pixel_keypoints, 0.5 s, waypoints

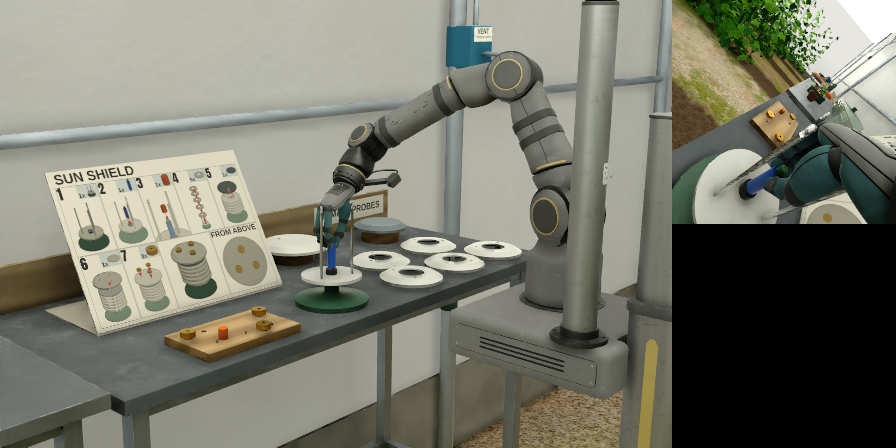R -9 34 1644, -7 99 12, -64 4 -77, 7, tips 14 28 104, 18 49 105, 4 46 105. Base. Camera 1355, 0 -98 -22

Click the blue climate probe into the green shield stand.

R500440503499534501492535505t504524490i498482492m500494497 B500500500
